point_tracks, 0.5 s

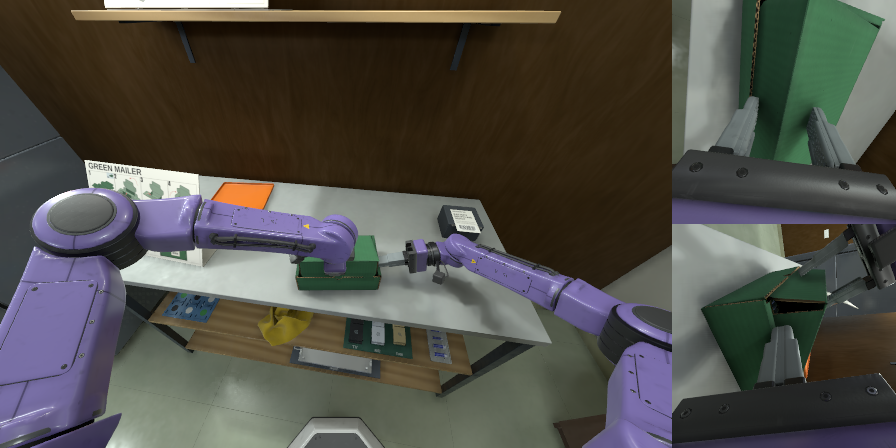R 135 110 657, -97 17 16, -23 -70 -68, 0. L -3 104 622, -1 36 93, -1 -93 36, 55. Base. Head 0 44. Camera 621, 0 -72 -69
0: (423.4, 254.3, 0.638)
1: (381.4, 262.3, 0.664)
2: (380.7, 258.3, 0.650)
10: (333.8, 249.8, 0.510)
11: (333.7, 247.6, 0.635)
12: (333.9, 274.3, 0.608)
base: (0.000, 0.000, 0.000)
head: (0.002, 0.767)

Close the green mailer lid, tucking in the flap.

0: (422.9, 254.9, 0.641)
1: (381.2, 263.3, 0.667)
2: (380.5, 259.3, 0.654)
10: (333.9, 261.6, 0.526)
11: (333.7, 255.9, 0.653)
12: (334.0, 285.7, 0.622)
